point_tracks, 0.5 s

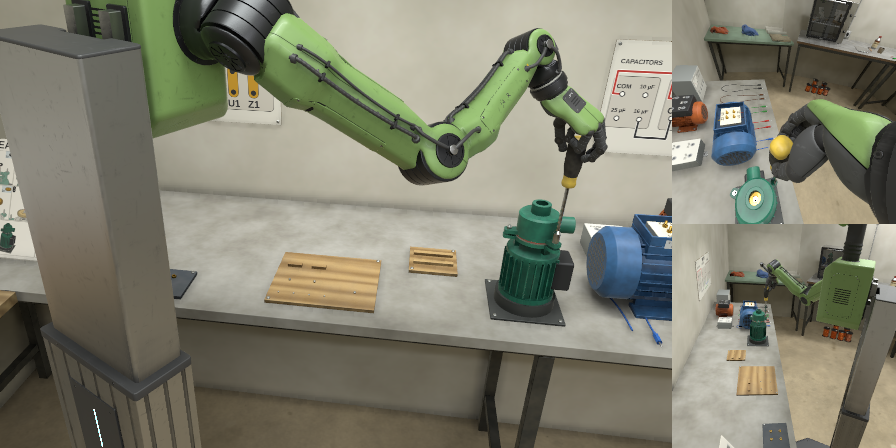R 459 -142 1128, 17 65 74, 76 40 -52, 32, tips 14 23 124, 25 71 125, 6 70 125, -10 43 56. Base. Camera 767, 2 -89 -46
0: (583.9, 97.8, 1.039)
1: (561.8, 144.2, 1.141)
2: (588.1, 153.2, 1.114)
3: (0.014, 0.023, 0.124)
4: (0.025, 0.071, 0.125)
5: (0.006, 0.070, 0.125)
6: (-0.010, 0.043, 0.056)
base: (0.000, 0.000, 0.000)

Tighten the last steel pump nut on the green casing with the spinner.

0: (590.3, 83.8, 1.092)
1: (561.9, 146.3, 1.125)
2: (587.7, 148.8, 1.133)
3: (0.015, 0.022, 0.124)
4: (0.024, 0.071, 0.125)
5: (0.006, 0.071, 0.125)
6: (-0.010, 0.040, 0.063)
